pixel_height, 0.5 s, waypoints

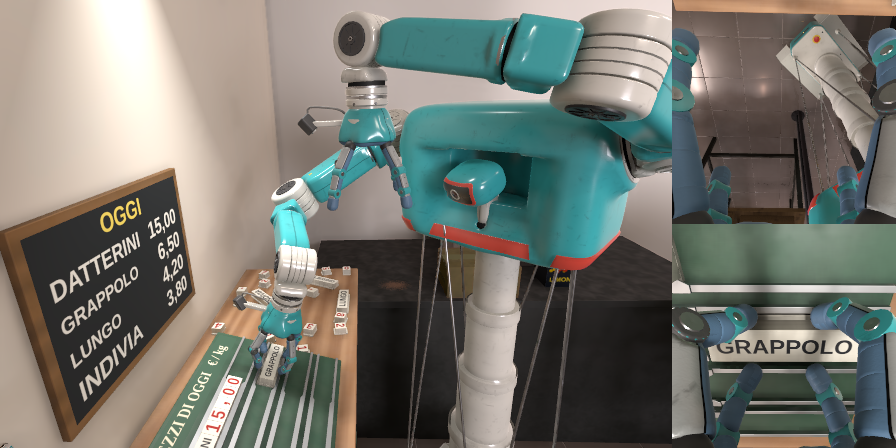R -147 497 665, -28 96 2, 72 20 67, 52, tips 0 -32 123, 32 0 123, 0 33 123, -32 0 123. L 44 142 582, 0 100 0, -68 0 73, 126, tips 0 73 123, 73 0 123, 0 -73 123, -73 0 123. Base. Camera 573, -1 31 95, 100 4 0

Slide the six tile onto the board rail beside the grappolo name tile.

R277319110504484495501t500500500i500500500m500500500r500500500 L367192431500500500500
